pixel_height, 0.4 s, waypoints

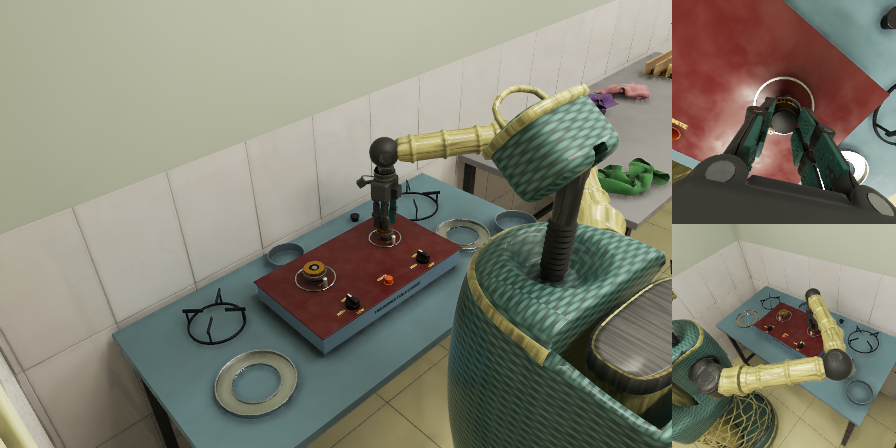R 98 935 1407, 0 100 0, 53 0 85, 32. Base. Camera 1080, -3 56 83, 100 6 0

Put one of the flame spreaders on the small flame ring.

R384221136500500500494 B500500500
